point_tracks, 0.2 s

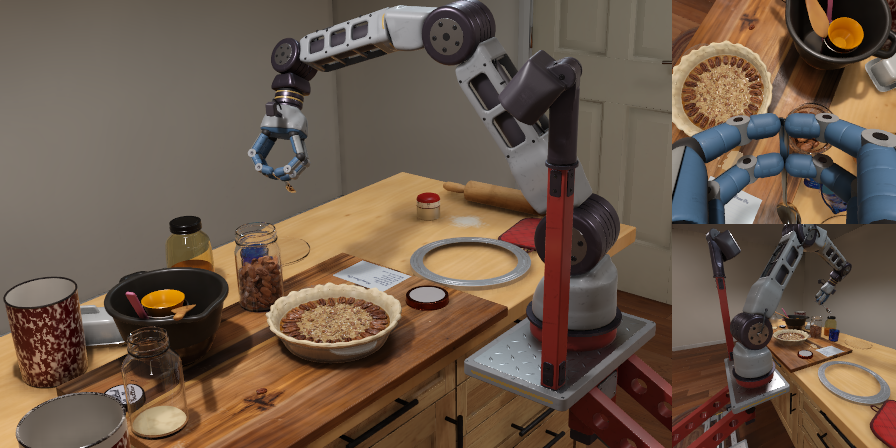R -121 -91 1853, -15 98 -16, -95 -9 31, 2, tips 18 -10 131, 18 9 129, -18 8 129, -18 -8 131. Base. Camera 890, -5 -93 -37
0: (284.4, 120.8, 1.872)
1: (280.3, 178.4, 1.850)
2: (270.0, 177.5, 1.856)
3: (0.018, -0.010, 0.131)
4: (0.018, 0.009, 0.129)
5: (-0.018, 0.008, 0.129)
6: (-0.018, -0.008, 0.131)
base: (0.000, 0.000, 0.000)

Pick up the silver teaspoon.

0: (295.3, 130.1, 1.876)
1: (297.3, 189.1, 1.885)
2: (288.0, 188.5, 1.890)
3: (0.018, 0.002, 0.122)
4: (0.018, -0.006, 0.120)
5: (-0.018, -0.005, 0.123)
6: (-0.018, 0.010, 0.117)
